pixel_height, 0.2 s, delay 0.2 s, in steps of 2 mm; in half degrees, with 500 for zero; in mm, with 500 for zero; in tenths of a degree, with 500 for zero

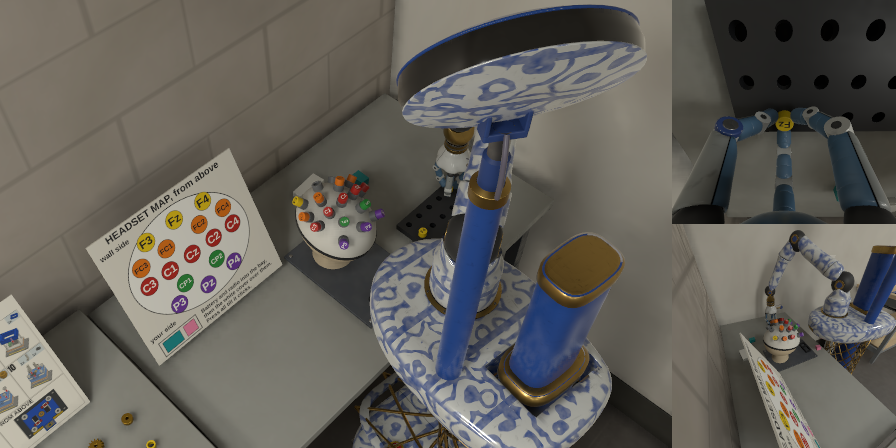R 286 1555 1337, 0 100 0, -96 0 -27, 18, tips 0 -16 147, 15 9 147, -14 8 147. Base. Camera 2331, -1 79 61, 100 1 0

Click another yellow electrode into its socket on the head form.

R449181395500500500483t500511494i485492490m515491490 B500500500
